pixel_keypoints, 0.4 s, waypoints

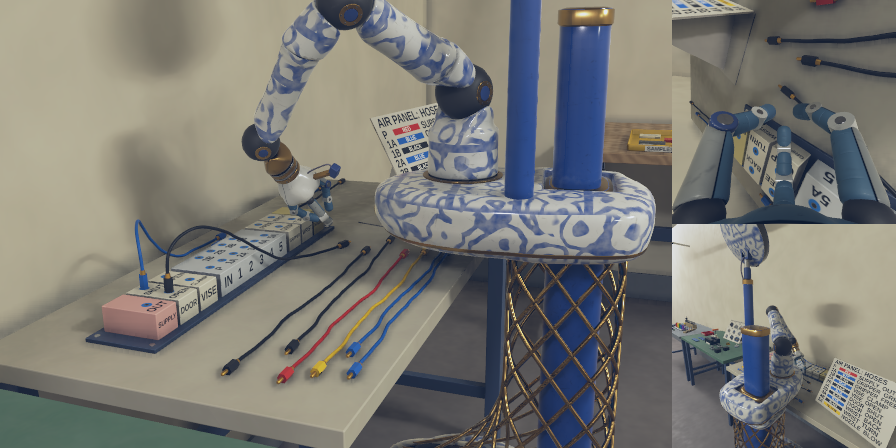R -28 -22 1664, 47 55 70, -47 82 -32, 24, tips 0 -20 146, 18 10 147, -17 10 147. Base. Camera 530, -3 -96 -27

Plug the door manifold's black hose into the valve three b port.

R461460509494489511484519510t500500500i501501500m500500500 B500500500
